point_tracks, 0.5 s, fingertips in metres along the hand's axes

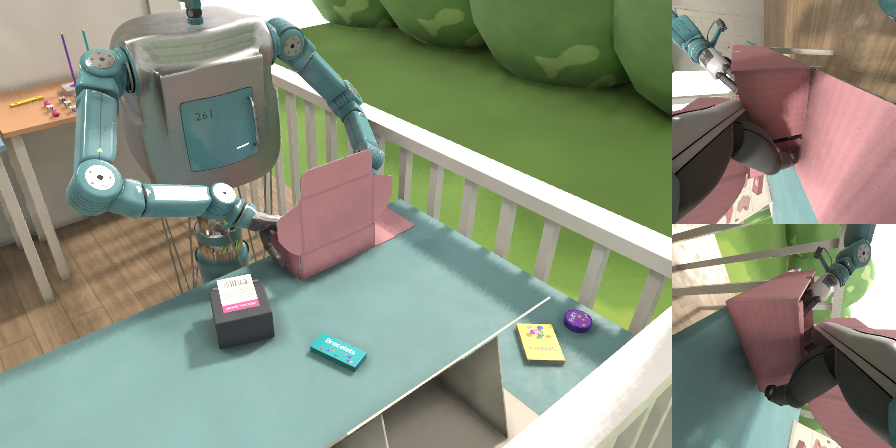R -112 81 1384, 46 89 -2, 78 -40 48, 36, tips 15 22 124, 21 74 126, 5 71 125. L 76 27 1508, 40 91 -10, 83 -32 46, 0, tips 15 -36 124, 21 -49 125, 4 -51 124. Base. Camera 1628, -2 -84 -55
0: (267.6, 212.8, 1.386)
1: (280.5, 260.7, 1.371)
2: (299.1, 251.1, 1.397)
3 thumb: (0.015, 0.022, 0.124)
4 index: (0.021, 0.074, 0.126)
5 middle: (0.005, 0.071, 0.125)
10: (345.2, 192.8, 1.520)
11: (366.1, 232.0, 1.513)
12: (360.1, 234.4, 1.504)
13 thumb: (0.015, -0.036, 0.124)
14 index: (0.021, -0.049, 0.125)
15 middle: (0.004, -0.051, 0.124)
base: (0.000, 0.000, 0.000)

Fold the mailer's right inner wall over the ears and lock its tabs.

0: (268.0, 217.4, 1.387)
1: (280.2, 265.2, 1.371)
2: (296.8, 257.4, 1.395)
3 thumb: (0.015, 0.028, 0.124)
4 index: (0.021, 0.074, 0.125)
5 middle: (0.004, 0.070, 0.125)
10: (344.8, 194.1, 1.522)
11: (365.7, 233.2, 1.514)
12: (359.7, 235.6, 1.505)
13 thumb: (0.016, -0.047, 0.121)
14 index: (0.021, -0.043, 0.123)
